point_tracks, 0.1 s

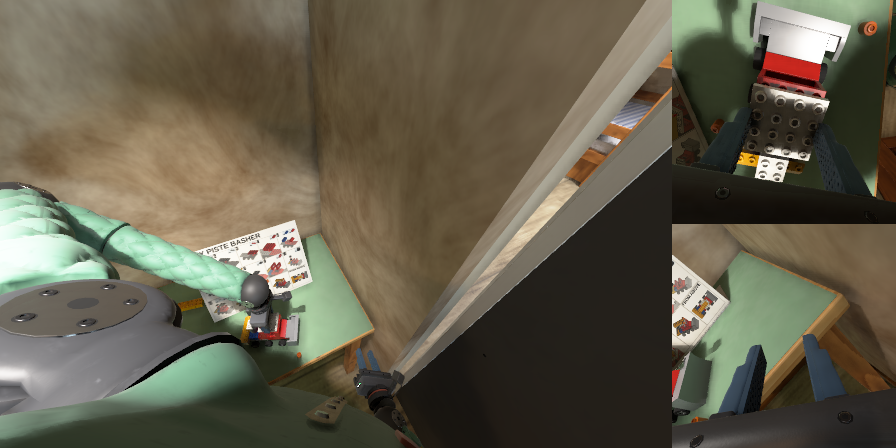R 96 437 751, -18 -37 91, 89 33 31, 35. L -235 335 778, -1 71 71, 5 71 -71, 57. Base. Head 25 45. Camera 915, 0 -70 -71
0: (376.4, 391.0, 0.641)
1: (356.7, 352.1, 0.742)
2: (370.6, 354.5, 0.759)
10: (259.4, 303.8, 0.693)
11: (265.5, 331.0, 0.751)
12: (269.2, 308.7, 0.805)
base: (0.000, 0.000, 0.000)
head: (0.437, 0.786)

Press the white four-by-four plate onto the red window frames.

0: (376.4, 390.9, 0.641)
1: (356.7, 352.1, 0.742)
2: (370.6, 354.4, 0.759)
10: (260.1, 304.8, 0.696)
11: (266.4, 330.2, 0.758)
12: (269.6, 310.8, 0.805)
head: (0.434, 0.785)
